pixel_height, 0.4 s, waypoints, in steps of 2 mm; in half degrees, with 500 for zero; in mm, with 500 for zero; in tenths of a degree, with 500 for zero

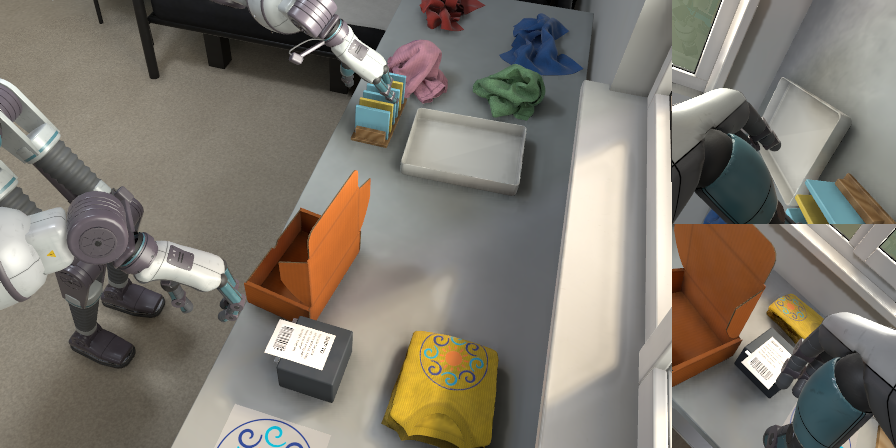R -222 891 597, 0 100 0, 100 0 -4, 44, tips 21 26 153, 30 90 154, 5 91 154. L 86 915 1232, 21 90 38, -86 -2 51, 70, tips 21 4 154, 21 -118 156, 8 -55 93. Base. Camera 1830, 0 75 66, 100 0 0

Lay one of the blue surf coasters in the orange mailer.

R205304469500500500501t500500500i500500500 L372091443506477495499t500500499i500496499m500501500 B500500500
